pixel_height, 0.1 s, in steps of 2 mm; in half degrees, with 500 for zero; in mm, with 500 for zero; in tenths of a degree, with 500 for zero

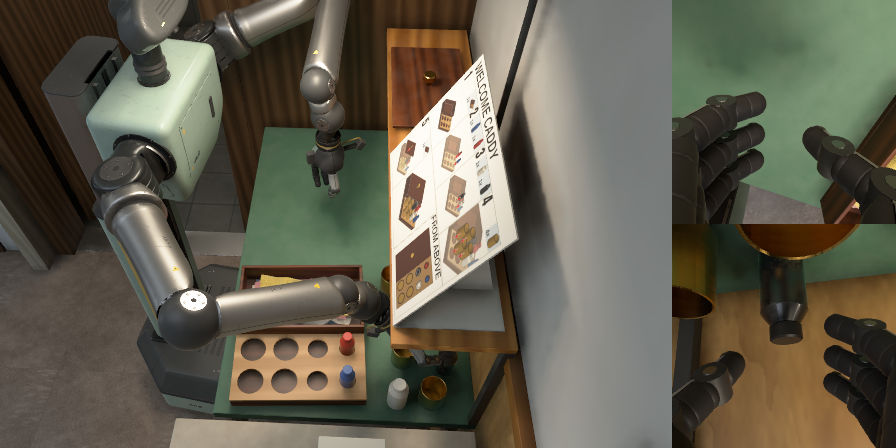R 218 1146 574, 73 68 -7, 10 -1 99, 55, tips 0 -37 145, 23 36 147, 0 36 147, -23 36 147. L -20 1092 990, 0 100 0, 31 0 -95, 26, tips 0 22 145, 23 -21 147, 0 -21 147, -23 -21 146. Base. Camera 2065, 0 78 62, 100 0 0

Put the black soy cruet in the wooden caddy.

R438344457500500500493t500507499i500496499m500497499r500497499 L328185486500500500501t500500500i500500500m500500500r500500500 B500500500
